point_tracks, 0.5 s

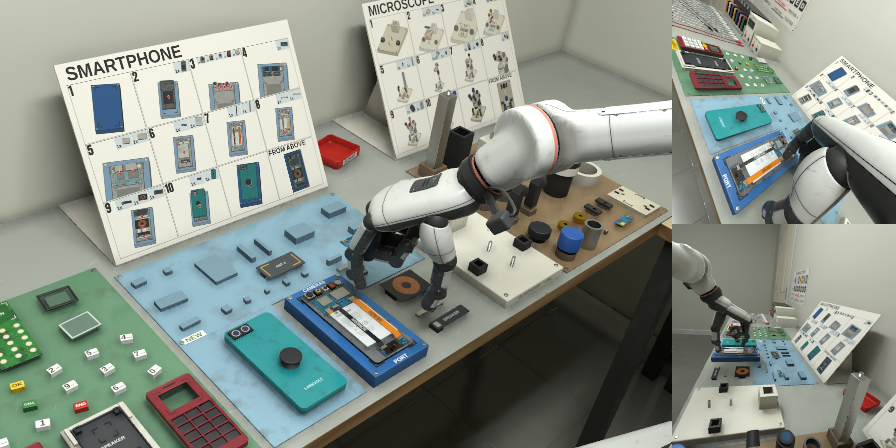R 80 89 1067, -10 82 56, -94 -26 21, 52, tips 22 15 177, 21 115 178, 9 62 104, -14 57 93, -30 55 84. Base. Camera 740, 11 -82 -57
0: (405.6, 215.2, 1.000)
1: (417.6, 294.1, 1.060)
2: (367.9, 279.9, 1.075)
3: (0.022, 0.015, 0.177)
4: (0.021, 0.115, 0.178)
5: (0.009, 0.062, 0.104)
6: (-0.014, 0.057, 0.093)
7: (-0.030, 0.055, 0.084)
base: (0.000, 0.000, 0.000)

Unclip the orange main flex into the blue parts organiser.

0: (393.5, 224.5, 0.995)
1: (403.6, 307.6, 1.047)
2: (359.6, 283.6, 1.080)
3: (0.021, 0.015, 0.177)
4: (0.021, 0.118, 0.178)
5: (0.009, 0.062, 0.105)
6: (-0.014, 0.057, 0.094)
